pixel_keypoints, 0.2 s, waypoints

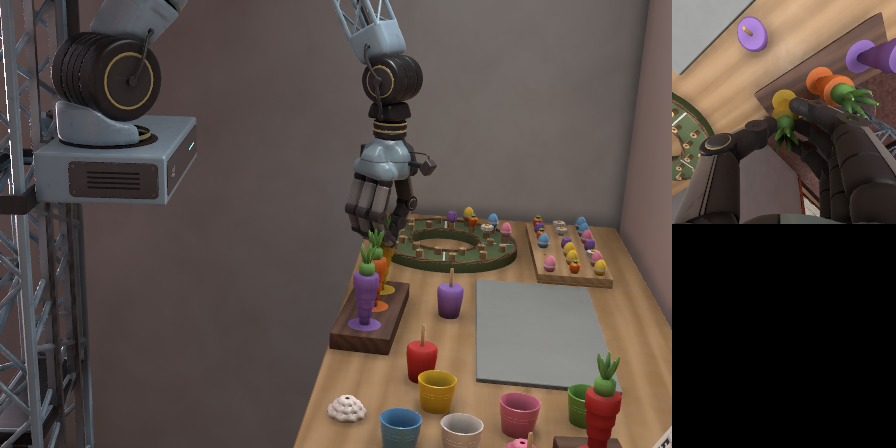R 89 13 1655, -4 96 29, -72 18 -67, 21, tips 0 -21 175, 30 15 176, 0 23 178, -30 14 176. Base. Camera 636, 3 -96 -29

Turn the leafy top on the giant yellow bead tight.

R551414500554508495540509506t500508497i500500500m500490497r500500500 B500500500
